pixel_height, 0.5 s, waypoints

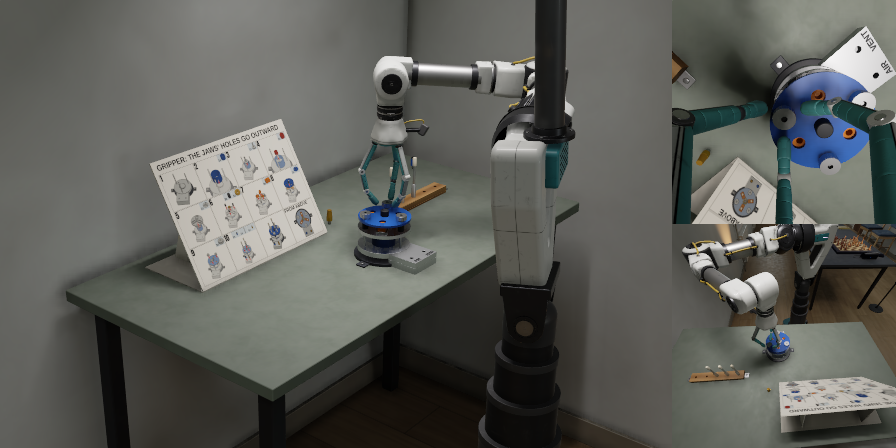R 126 922 2269, 0 100 0, -37 0 -93, 39, tips 0 -26 200, 22 13 200, -22 13 200. Base. Camera 1043, 0 40 92, 100 -1 0

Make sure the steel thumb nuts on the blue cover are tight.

R386201114t500500500i500500500m499499500 B500500500
